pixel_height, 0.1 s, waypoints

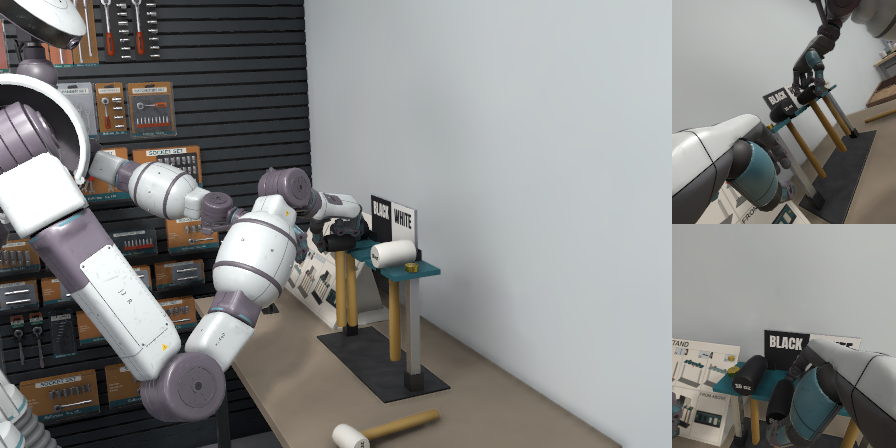R -5 393 1595, 3 84 55, 94 -21 27, 43, tips 22 13 154, 21 98 155, 9 56 78. L -132 490 1789, 54 82 -19, -78 57 26, 20, tips 22 -38 153, 30 -78 155, 6 -78 155. Base. Camera 693, -1 22 98, 100 4 0

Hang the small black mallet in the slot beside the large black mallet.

R344237301501500500485t503523498i503480497m500500500 L291259203500500500499t500500500i500499500m500501499 B500500500
